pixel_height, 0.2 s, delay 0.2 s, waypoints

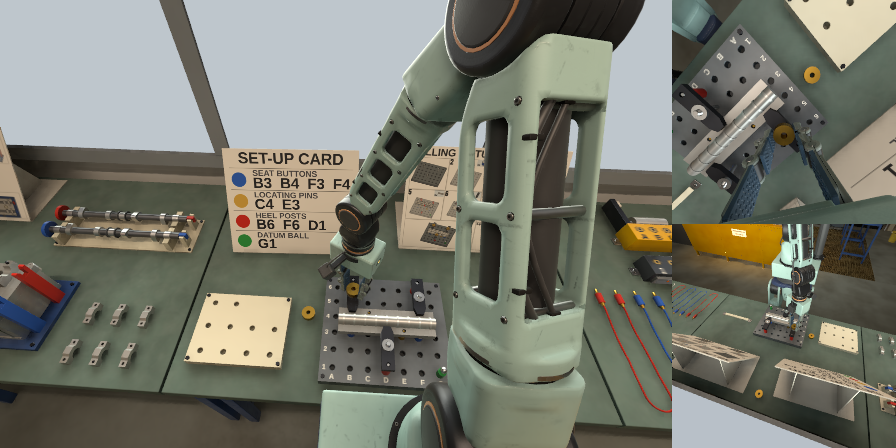R 42 678 361, 0 100 1, -85 -1 53, 33. Base. Camera 785, 0 77 63, 100 0 0

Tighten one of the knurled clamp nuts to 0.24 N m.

R353286106500564500492 B500500500
